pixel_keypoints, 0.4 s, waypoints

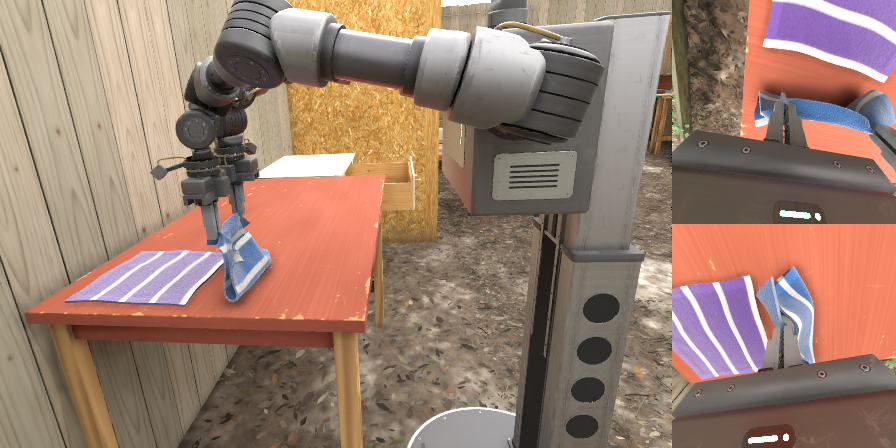R -232 -34 973, 6 95 32, 99 -2 -14, 3. L -252 17 840, 6 95 31, 12 -32 94, 4. Base. Camera 1207, -6 -95 -32

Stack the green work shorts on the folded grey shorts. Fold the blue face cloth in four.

R416320448420403449426401450 L392331439403424439399427444
